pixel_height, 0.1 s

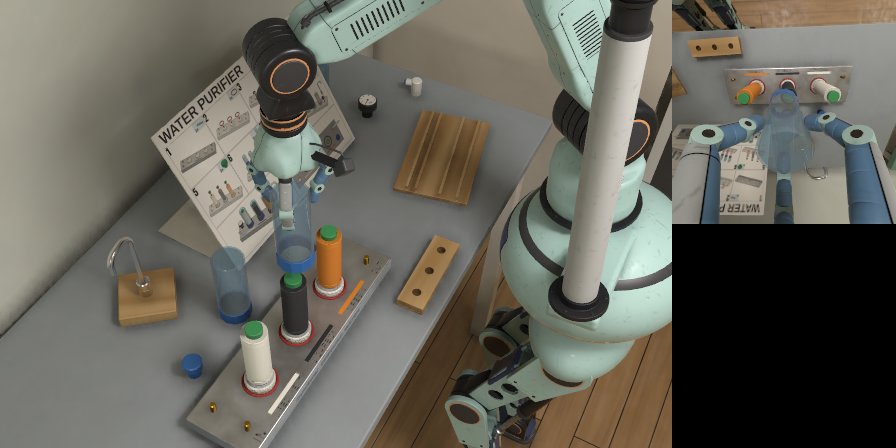R -67 848 792, 1 100 0, -88 1 -48, 51, tips 0 -33 146, 30 17 146, -29 17 146. Base. Camera 1189, 0 75 66, 100 0 0

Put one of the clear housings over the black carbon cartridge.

R288216324499497501485t500516495i481488493m519490493 B500500500
